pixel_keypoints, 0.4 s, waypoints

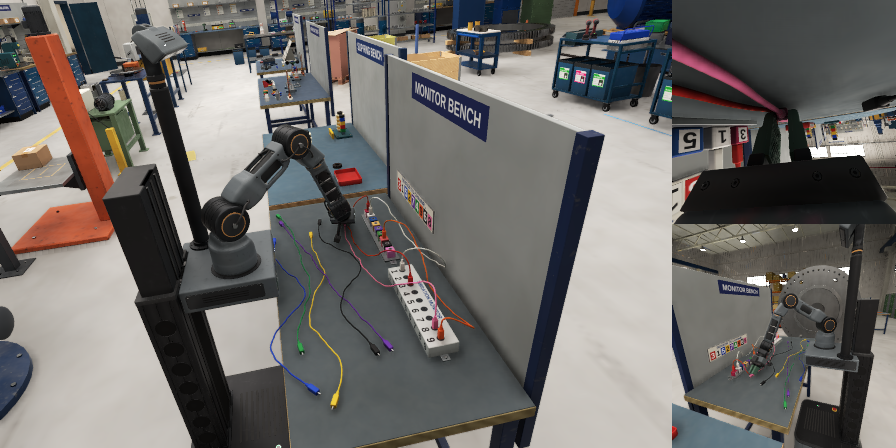R 37 -12 1706, 14 26 95, -99 2 13, 13. Base. Camera 853, -8 -87 -49

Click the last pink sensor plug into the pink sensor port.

R504476500510489501505489499 B500500500
